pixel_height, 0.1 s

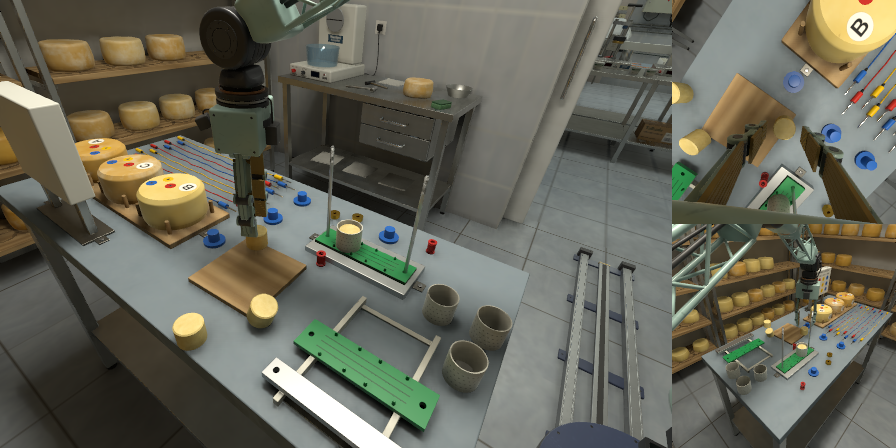R -153 406 609, 0 100 0, 8 0 100, 67. Base. Camera 496, 3 56 83, 100 -6 0

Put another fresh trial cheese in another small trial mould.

R254219079500500500500 B500500500
